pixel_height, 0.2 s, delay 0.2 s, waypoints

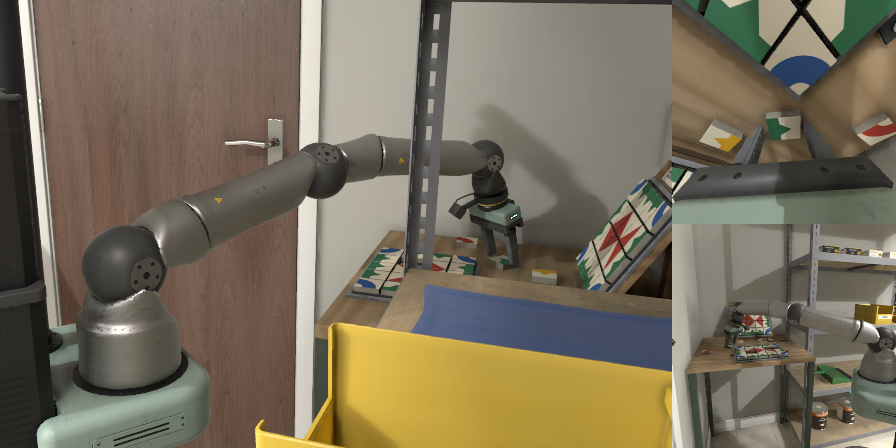R 370 420 1326, 30 94 17, -50 0 87, 56. Base. Camera 443, 1 27 96, 100 -3 0

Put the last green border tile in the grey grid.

R501256015500501500481 B500500500
